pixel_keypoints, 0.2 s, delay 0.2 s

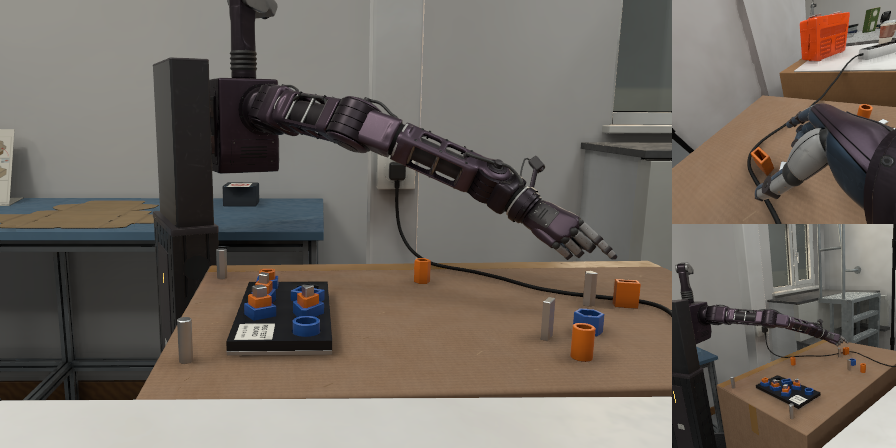R 425 40 992, 75 61 27, 20 18 -96, 60, tips 13 -10 103, 13 89 104, 4 37 65, -8 34 55, -18 33 50. Base. Camera 321, 1 -98 -19

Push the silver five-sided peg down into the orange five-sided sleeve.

R706473501742533493764546511t500516502i499482502m501500498r500500500l500500500 B500500500
